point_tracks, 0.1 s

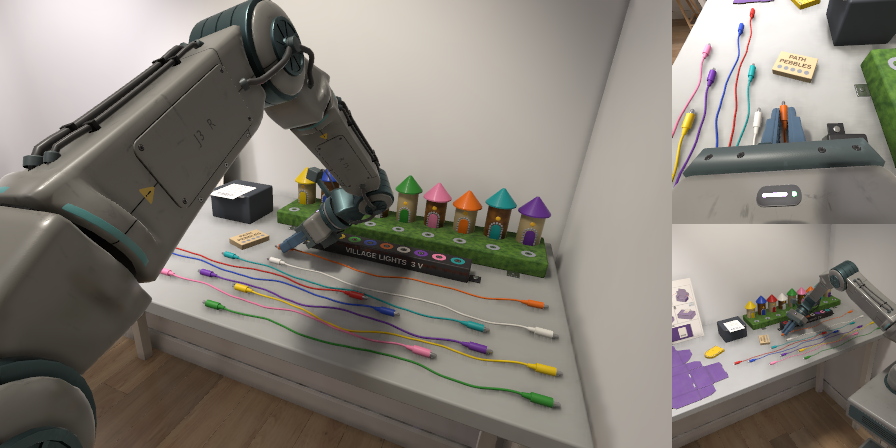R -101 43 803, -75 46 48, 34 -36 87, 10. Base. Camera 1228, 3 -92 -38
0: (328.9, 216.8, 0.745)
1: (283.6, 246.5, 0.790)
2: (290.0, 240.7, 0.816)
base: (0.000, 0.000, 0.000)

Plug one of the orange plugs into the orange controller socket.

0: (331.3, 194.3, 0.729)
1: (290.4, 231.7, 0.776)
2: (294.3, 227.9, 0.794)
